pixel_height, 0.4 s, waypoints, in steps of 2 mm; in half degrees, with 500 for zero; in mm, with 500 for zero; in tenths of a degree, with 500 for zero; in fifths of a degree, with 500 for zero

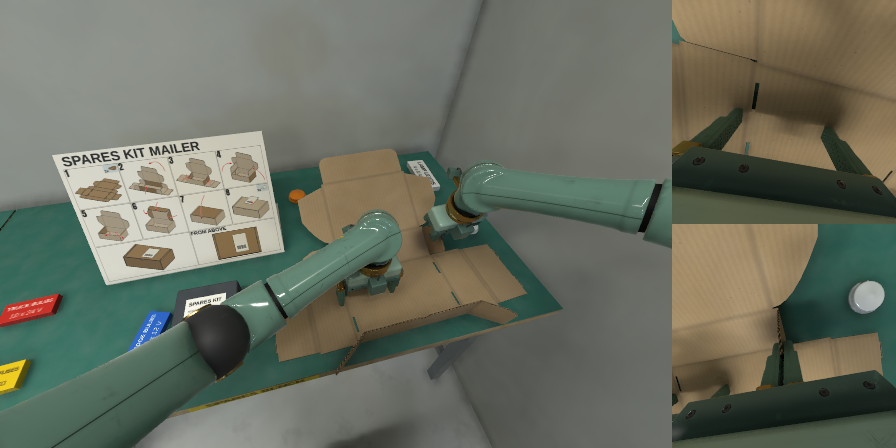R 242 505 436, -8 96 28, 96 0 28, 3. L 69 566 314, -1 100 2, 96 0 28, 110. Base. Head 0 47. Camera 1381, 0 73 68, 100 0 0

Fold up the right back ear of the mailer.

R440243435497499500501 L363295401500498501501 B500501500 E500500
